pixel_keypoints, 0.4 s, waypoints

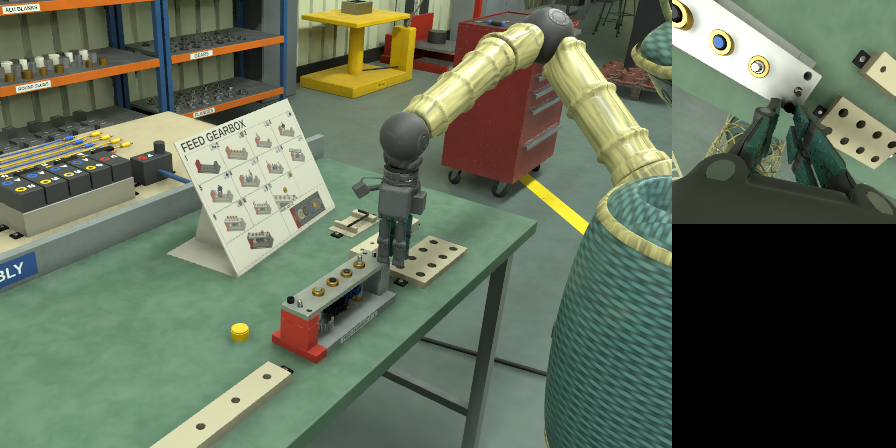R 110 54 1263, -4 90 44, 36 -40 85, 20. Base. Camera 1527, 4 -90 -44

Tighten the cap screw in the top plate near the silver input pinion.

R561449509557539516554532503 B500500500
